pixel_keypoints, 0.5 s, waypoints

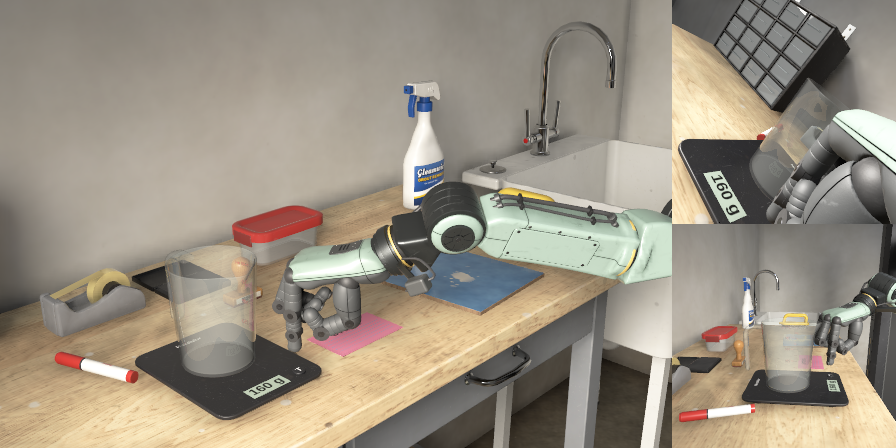R -49 152 1092, -32 87 38, -92 -37 7, 0, tips 27 53 96, 23 58 149, 8 52 90, -13 48 80. Camera 1448, -2 -94 -33

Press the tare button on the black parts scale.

R493567504t501500501i500500500m500500501r500500500
